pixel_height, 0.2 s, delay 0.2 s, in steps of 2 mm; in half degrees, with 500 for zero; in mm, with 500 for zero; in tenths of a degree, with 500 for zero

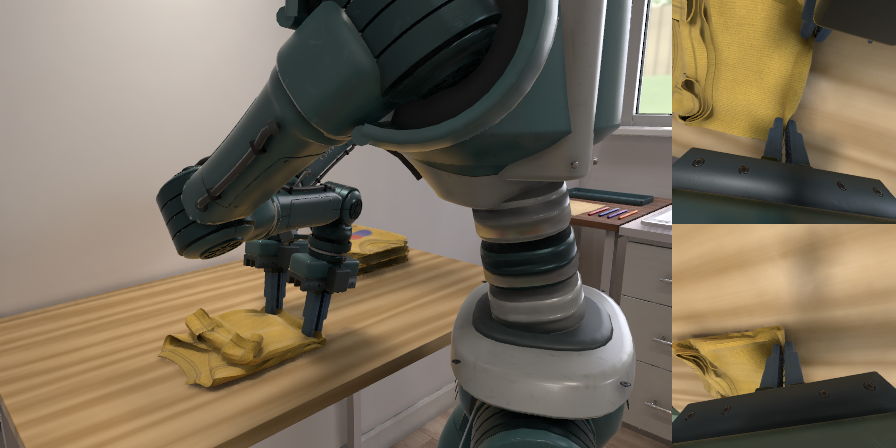R -120 363 888, -9 98 -20, 73 20 66, 4. L -47 364 798, -22 97 -6, 73 21 65, 6. Base. Camera 1186, -1 23 97, 100 2 0

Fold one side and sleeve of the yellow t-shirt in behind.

R270295423502500497500 L308314423501500498499 B500500500
